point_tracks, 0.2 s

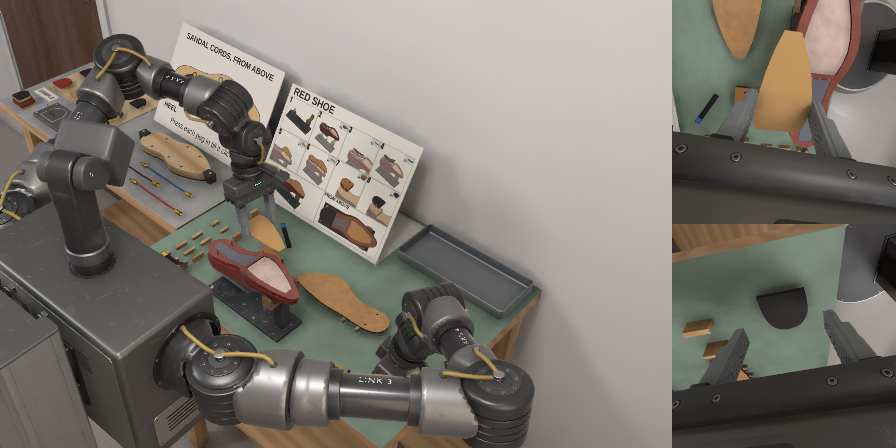R 95 307 1474, -25 60 76, -64 49 -59, 82. L -164 -1 1629, 10 84 54, -75 42 -51, 56. Camera 2063, 1 -76 -65
0: (404.0, 353.7, 1.382)
1: (400.0, 366.7, 1.504)
2: (368.0, 399.4, 1.444)
10: (248.9, 173.3, 1.564)
11: (243.3, 230.0, 1.610)
12: (271.9, 215.1, 1.648)

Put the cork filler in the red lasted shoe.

0: (404.1, 353.8, 1.382)
1: (400.1, 366.8, 1.504)
2: (368.2, 399.5, 1.444)
10: (252.6, 189.3, 1.531)
11: (248.3, 245.8, 1.578)
12: (273.8, 232.3, 1.612)
